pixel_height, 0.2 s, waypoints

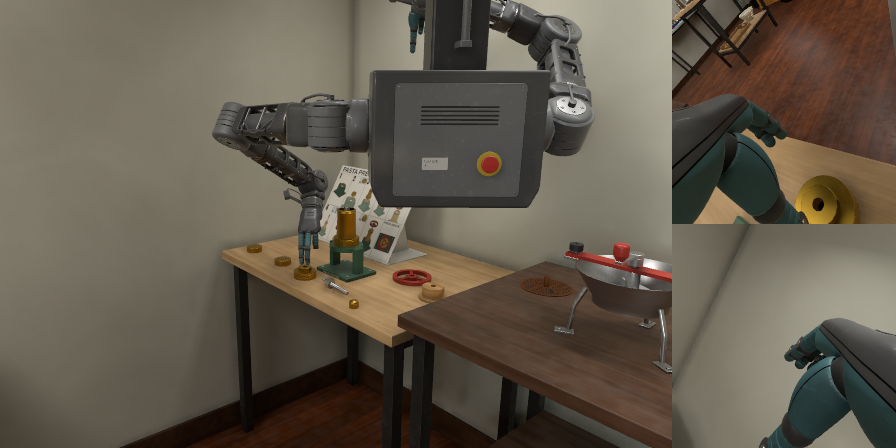R 229 -130 1642, 0 85 52, 20 -51 84, 96, tips 15 -12 123, 21 106 124, 4 106 125, -13 107 122. L -87 485 1516, 0 100 0, 2 0 100, 93, tips 15 8 124, 24 -101 125, 7 -101 125, -10 -40 65. Base. Camera 564, 0 25 97, 100 0 0

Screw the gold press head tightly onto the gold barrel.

R414038694t500500500i500500500r500500500 L305253079500500500501t500500500i500500500m500500501r500500500 B500500500
